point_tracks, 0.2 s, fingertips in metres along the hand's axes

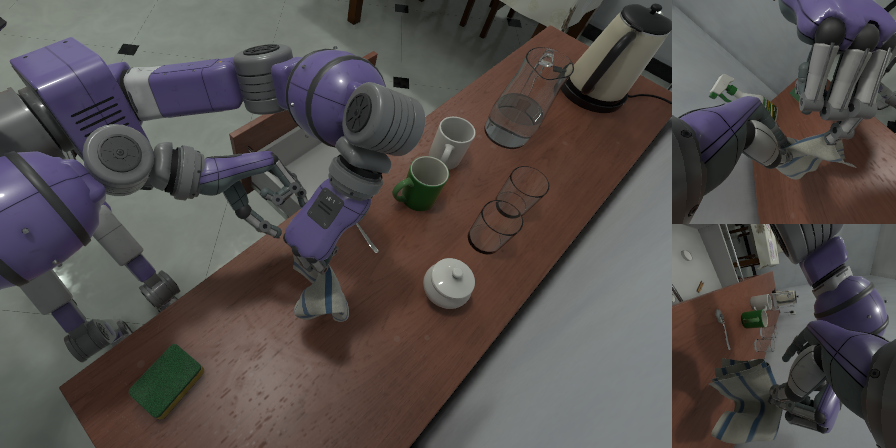R -69 -13 569, 60 68 42, 64 -72 27, 27, tips 15 17 124, 15 76 125, 7 44 74, -10 40 66. L -27 48 564, 3 55 84, 71 -60 37, 0, tips 12 -35 124, 17 -50 125, 6 -45 63, -10 -43 56. Camera 1545, 8 -52 -85
0: (227.5, 150.0, 0.518)
1: (275.7, 225.5, 0.562)
2: (297.8, 201.9, 0.575)
3 thumb: (0.015, 0.017, 0.124)
4 index: (0.015, 0.076, 0.125)
5 middle: (0.007, 0.044, 0.074)
6 ring: (-0.010, 0.040, 0.066)
10: (308.7, 207.6, 0.464)
11: (320.8, 252.2, 0.568)
12: (310.6, 261.1, 0.561)
13 thumb: (0.012, -0.035, 0.124)
14 index: (0.017, -0.050, 0.125)
15 middle: (0.006, -0.045, 0.063)
16 ring: (-0.010, -0.043, 0.056)

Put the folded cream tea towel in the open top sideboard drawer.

0: (238.5, 155.0, 0.527)
1: (282.8, 230.6, 0.570)
2: (305.5, 208.0, 0.582)
3 thumb: (0.015, 0.018, 0.124)
5 middle: (0.007, 0.043, 0.074)
10: (308.8, 207.6, 0.464)
11: (320.8, 252.2, 0.568)
12: (310.6, 261.1, 0.561)
13 thumb: (0.017, -0.051, 0.119)
14 index: (0.020, -0.034, 0.119)
15 middle: (0.007, -0.045, 0.062)
16 ring: (-0.010, -0.042, 0.056)
